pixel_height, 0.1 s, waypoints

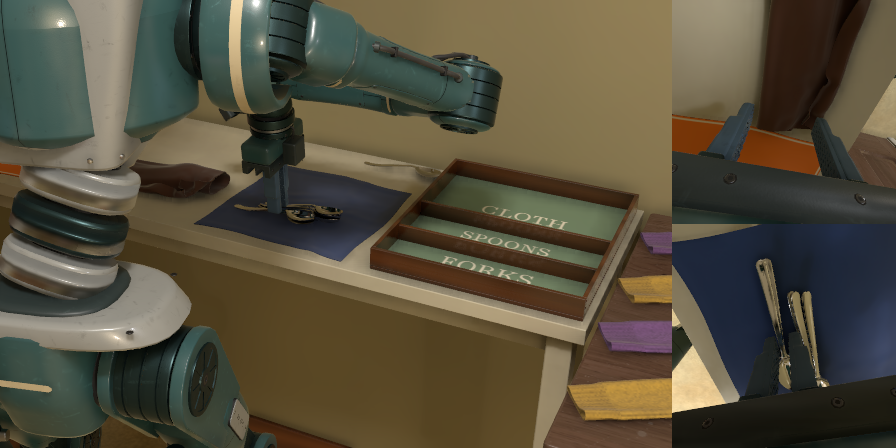R -82 690 1387, 5 100 7, 42 -9 90, 12. L -367 652 1558, 0 100 -1, -38 -1 -92, 60. Base. Camera 719, 0 46 89, 100 -1 0

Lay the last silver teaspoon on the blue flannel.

R276198034500500500500 L109132067501501501500 B500500500
